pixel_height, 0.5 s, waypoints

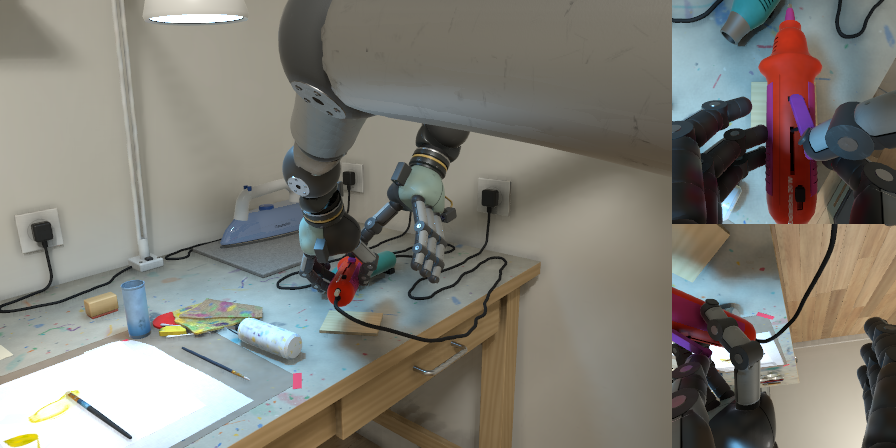R 68 264 754, -45 78 -44, 66 -5 -75, 126, tips 0 -75 145, 23 74 147, 0 74 147, -23 74 147. L -3 313 811, 15 85 51, 96 0 -28, 35, tips 0 33 146, 23 -35 147, 0 -20 144, -23 -18 143. Camera 420, -1 27 96, 100 4 0

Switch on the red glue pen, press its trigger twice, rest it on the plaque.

R386269138t500500500 L341275107500500500486t500473491i500501500m500519493r500518492
